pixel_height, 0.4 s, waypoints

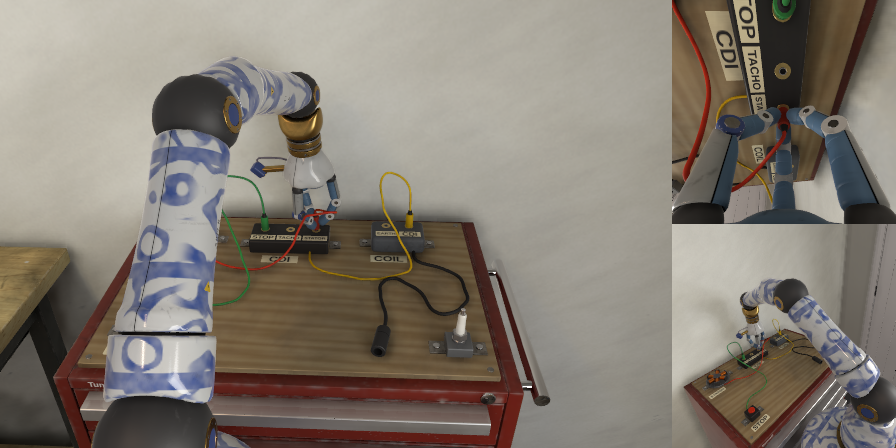R -40 565 926, 10 99 8, 53 -12 84, 8, tips 0 -13 146, 10 6 146, -10 5 146. Base. Camera 620, 0 53 85, 100 0 0

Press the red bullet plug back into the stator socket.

R315222044500500500499t500520488i478485484m520487486 B500500500
